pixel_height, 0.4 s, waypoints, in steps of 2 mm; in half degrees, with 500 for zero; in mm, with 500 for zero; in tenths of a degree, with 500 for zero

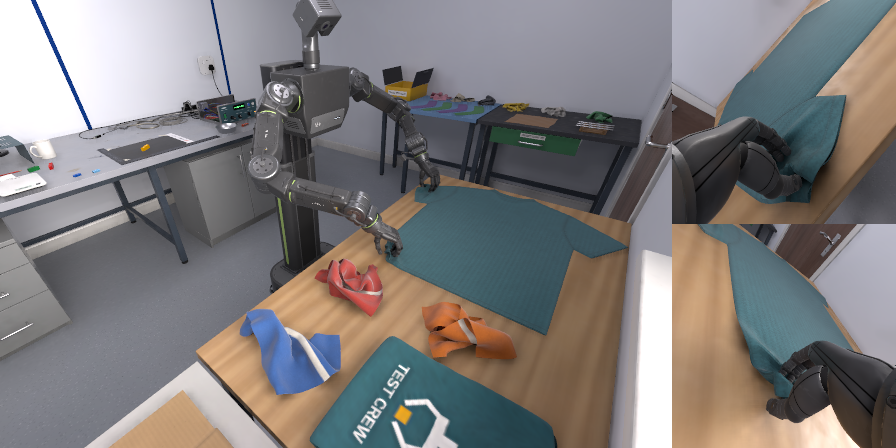R 143 619 800, 0 100 0, 100 0 9, 26, tips 13 20 105, 18 59 105, 4 58 105, -10 59 102, -23 61 92. L 373 619 1232, 0 100 0, -64 0 77, 27, tips 13 -20 105, 18 -59 105, 4 -59 105, -11 -59 102, -23 -61 92. Base. Camera 1412, -1 54 84, 100 3 0

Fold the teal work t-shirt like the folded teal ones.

R387250396500500500493t500502500i500499500m500498499r500497500l500497500 L426188395500500500473t504464485i499520494m500510497r500506500l500506500 B500500500
